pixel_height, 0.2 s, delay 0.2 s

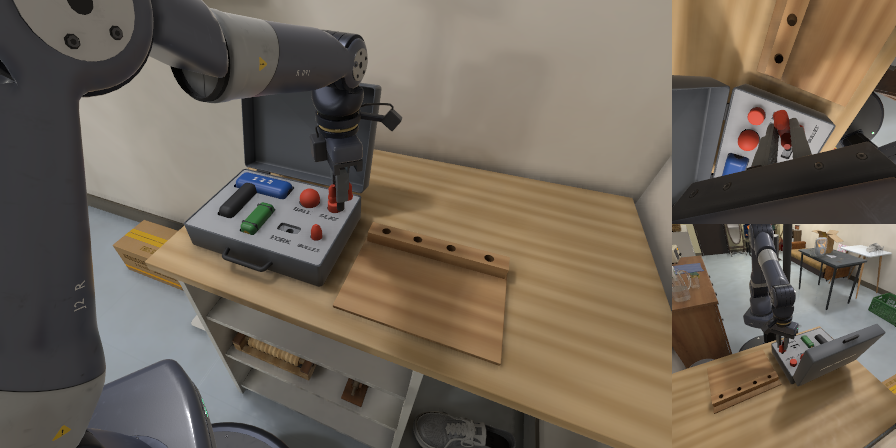R -2 371 495, 0 100 0, 26 0 -96, 19. Camera 517, -2 67 74, 100 3 0

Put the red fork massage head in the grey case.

R314192144500535501482
